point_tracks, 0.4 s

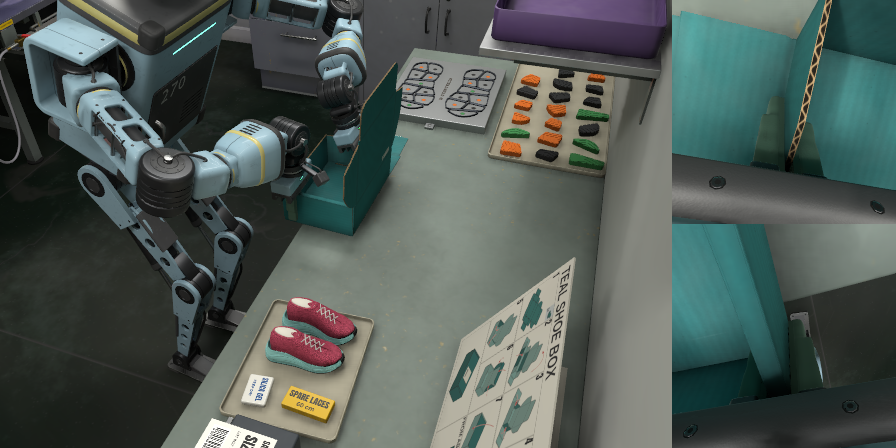R -94 -26 1455, 3 76 65, -39 61 -69, 10. L 79 -150 1603, 39 79 48, -40 61 -69, 2. Base. Camera 1751, -3 -76 -65
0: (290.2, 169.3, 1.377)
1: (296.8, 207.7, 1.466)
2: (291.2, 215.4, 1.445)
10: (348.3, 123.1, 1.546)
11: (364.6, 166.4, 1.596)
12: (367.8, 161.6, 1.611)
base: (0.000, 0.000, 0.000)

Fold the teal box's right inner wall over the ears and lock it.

0: (299.1, 175.0, 1.374)
1: (294.7, 209.9, 1.468)
2: (289.5, 216.9, 1.449)
10: (347.6, 127.0, 1.555)
11: (364.7, 169.5, 1.605)
12: (367.6, 165.1, 1.618)
